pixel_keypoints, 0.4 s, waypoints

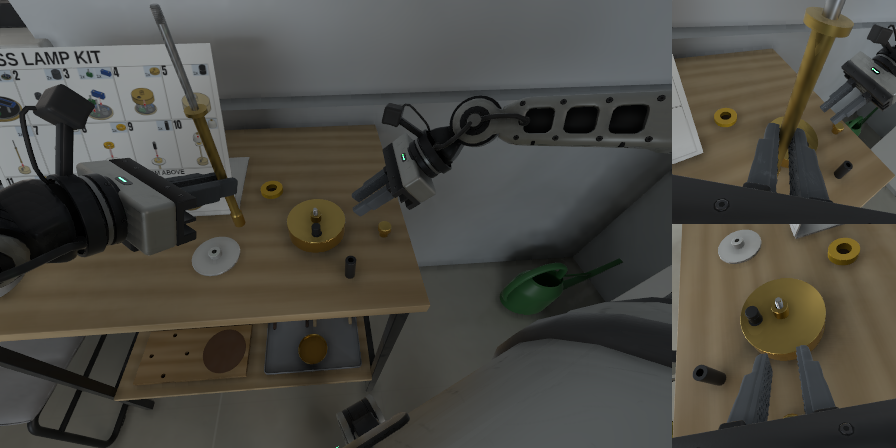R 43 -39 493, -71 47 53, -2 -76 65, 24. L -142 -49 352, 51 -30 81, 83 42 -36, 11. Base. Head -26 49. Camera 1229, 0 -65 -76

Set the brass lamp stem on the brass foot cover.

R584405503526478502524452502 L406448719487441638478430630 B500500500 E499500
